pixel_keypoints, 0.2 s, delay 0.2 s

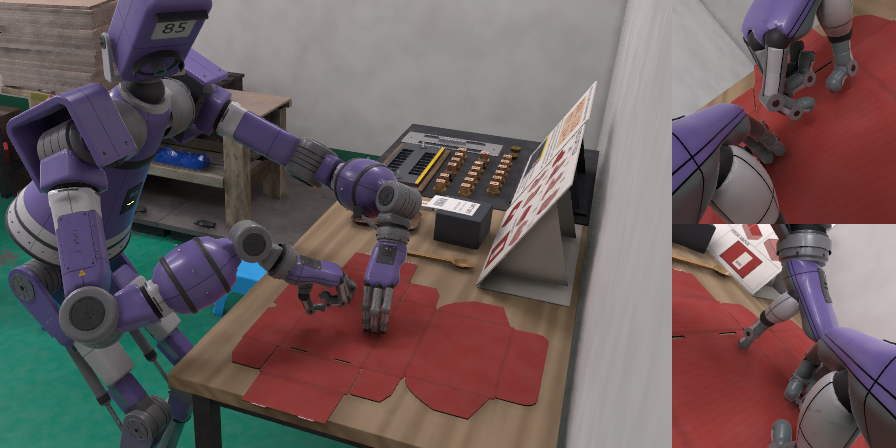R -6 164 1346, 24 86 45, 96 -26 0, 11, tips 17 28 107, 18 65 108, 6 44 74, -10 40 66. L 76 171 1381, -3 91 42, 26 -40 88, 89, tips 15 5 124, 21 -98 125, 4 -99 125, -12 -99 122. Base. Camera 764, 4 -90 -43

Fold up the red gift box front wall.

R478539499482622499501616500t500498500i500503500m500500501r500500501 L541557504543615507531661504t501499500i500500500m499495501r500500500 B500500500
